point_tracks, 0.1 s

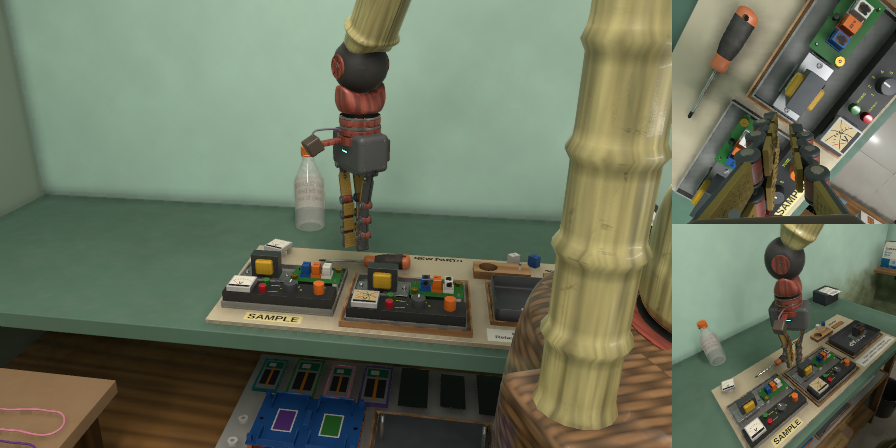R 38 22 967, 1 93 38, 46 33 -82, 11. Base. Camera 1375, -1 -93 -37
0: (358.5, 166.5, 0.921)
1: (353.3, 233.0, 0.979)
2: (362.6, 239.6, 0.954)
base: (0.000, 0.000, 0.000)

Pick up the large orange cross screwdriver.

0: (364.3, 151.3, 0.931)
1: (356.2, 219.4, 0.984)
2: (371.4, 223.4, 0.966)
